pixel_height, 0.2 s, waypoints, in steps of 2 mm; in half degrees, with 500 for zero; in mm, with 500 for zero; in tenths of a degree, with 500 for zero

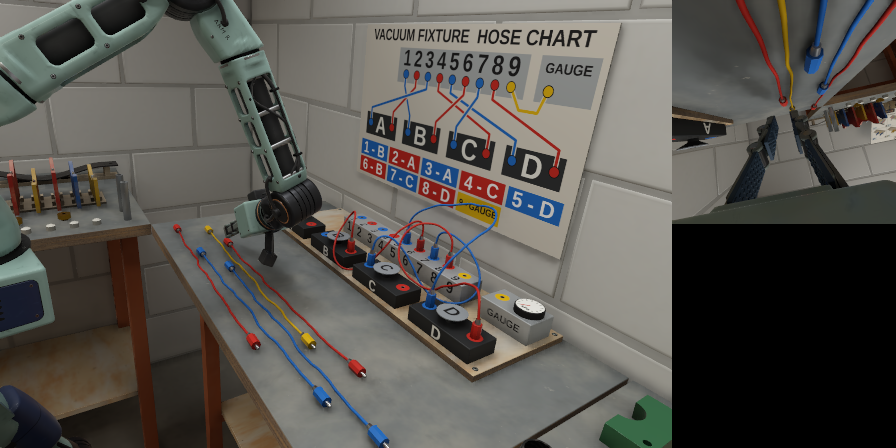R -190 380 923, -49 49 72, -82 2 -57, 23. Base. Camera 1287, 2 36 93, 100 -6 0

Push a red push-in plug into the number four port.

R234228451501502504500 B500500500
